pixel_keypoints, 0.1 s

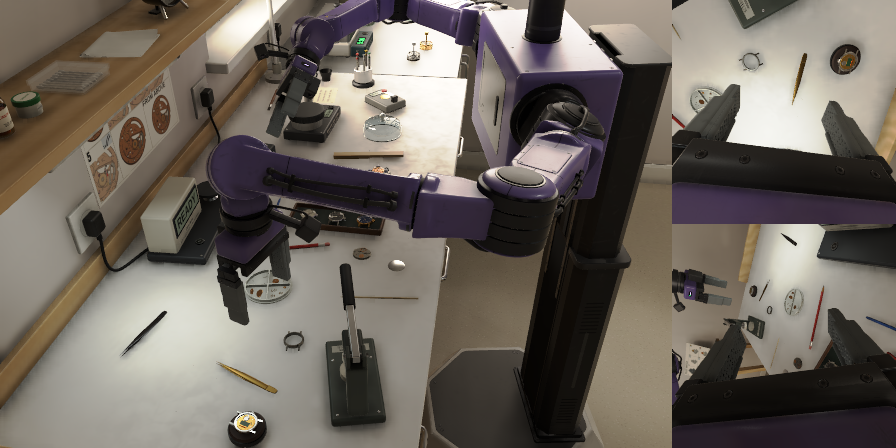R -107 -205 1248, -28 89 -36, -36 25 90, 94. L -109 98 915, 5 81 59, -50 53 -68, 94. Base. Camera 1674, -4 -81 -58

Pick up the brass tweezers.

R463271500454326500437360500 L389523499375659498423587499 B500500500
